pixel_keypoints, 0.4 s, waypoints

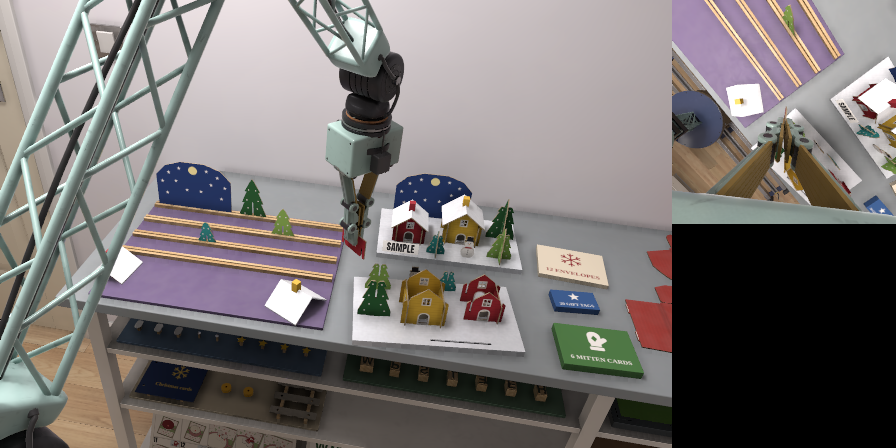R 37 17 1197, -7 81 58, 80 -30 52, 1. Camera 857, 5 -82 -57

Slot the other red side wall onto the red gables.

R602439467589516472596515466
